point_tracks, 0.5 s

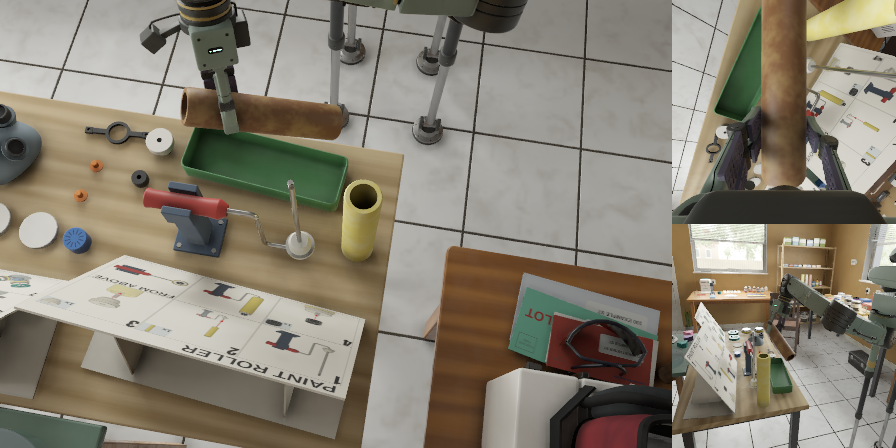R -154 -163 884, 3 65 76, 28 72 -63, 52. Base. Camera 1790, 1 -34 -94
0: (209.4, 31.4, 0.794)
1: (220.9, 91.9, 0.907)
2: (229.5, 122.7, 0.862)
base: (0.000, 0.000, 0.000)

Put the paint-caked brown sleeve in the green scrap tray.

0: (194.8, 61.1, 0.862)
1: (226.1, 104.0, 0.978)
2: (221.9, 133.9, 0.946)
